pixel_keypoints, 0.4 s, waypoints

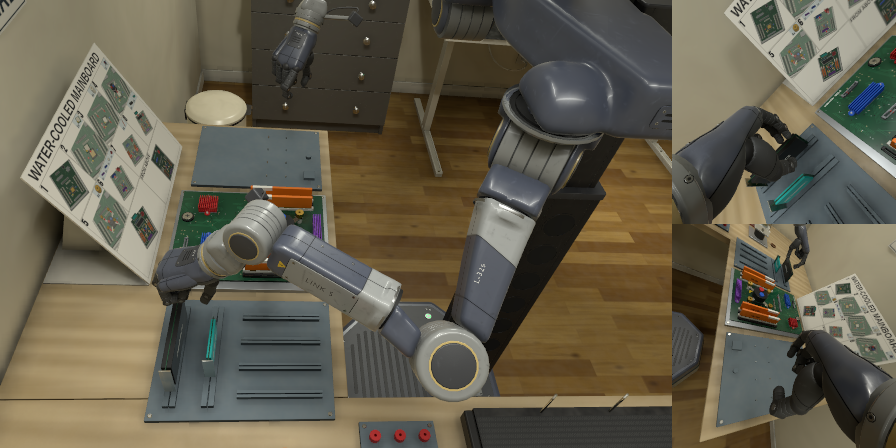R -91 -301 1202, -10 69 72, -44 61 -66, 32, tips 15 15 109, 16 80 109, 6 44 74, -10 40 66, -21 39 60. L -238 115 860, -11 68 73, 98 21 -5, 30, tips 15 -24 124, 24 -69 125, 6 -69 125, -10 -40 66, -22 -39 60. Base. Camera 825, 10 -69 -72

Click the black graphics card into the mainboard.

R463230501466295502453312499t500500500i500500500m500500500r500500500l500500500 L324586452349655460320655451t500500500i500501500m500500500l500500500 B500500500
